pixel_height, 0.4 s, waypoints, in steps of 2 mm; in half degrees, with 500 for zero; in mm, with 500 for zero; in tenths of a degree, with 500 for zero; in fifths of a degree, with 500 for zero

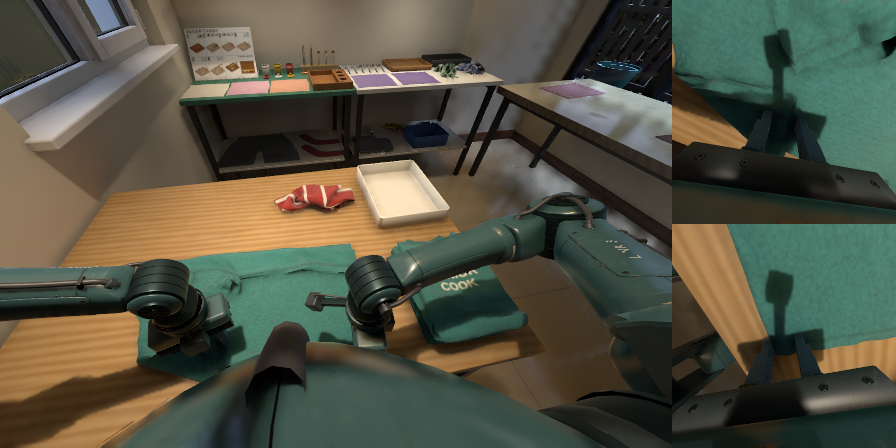R 49 497 162, 0 100 -3, -6 3 100, 30. L -239 495 156, -3 100 -2, 89 4 46, 34. Base. Head -10 46. Camera 1312, 0 72 69, 100 0 0

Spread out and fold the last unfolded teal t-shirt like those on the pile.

R360340405500500500496 L211343407500500500496 B500500500
